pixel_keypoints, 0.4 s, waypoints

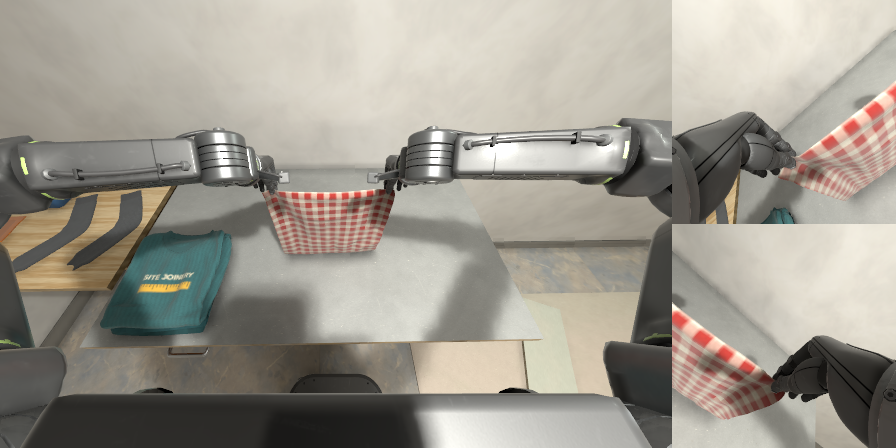R 126 -85 529, 1 52 85, -1 -85 52, 0, tips 13 35 106, 18 44 106, 6 44 107, -10 38 102, -24 40 92. L -150 -84 527, 1 52 85, 2 85 -52, 0, tips 12 -35 106, 18 -44 106, 4 -42 106, -11 -38 102, -23 -40 92. Base. Head 0 52. Camera 1530, 0 -61 -79

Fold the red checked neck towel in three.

R563436528552497512551487514t504539478i498479489m498487493r500500500l500500500 L423437529436498513437488515t505461479i497523488m501512494r500500500 B500500500
